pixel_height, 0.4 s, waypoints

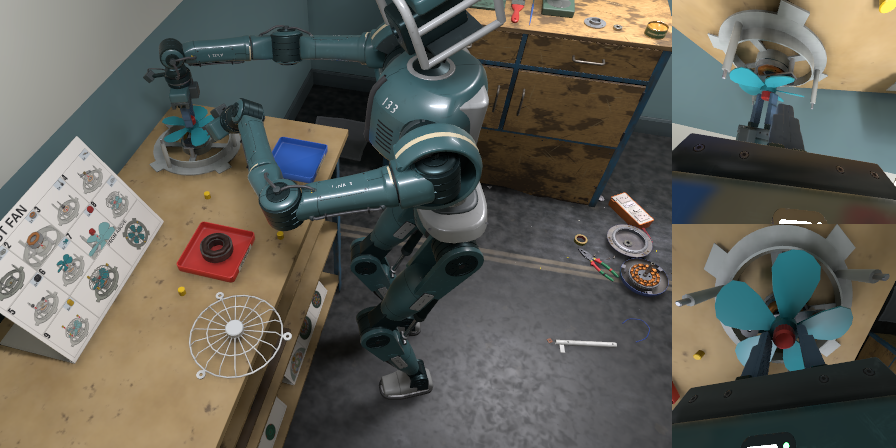R -438 959 1256, 0 100 1, -6 -1 100, 35. L -347 907 1138, -60 62 50, -64 0 -77, 0. Base. Camera 1065, -1 75 66, 100 2 0

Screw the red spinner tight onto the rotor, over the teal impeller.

R189117107500398500500 L210129158 B500500500
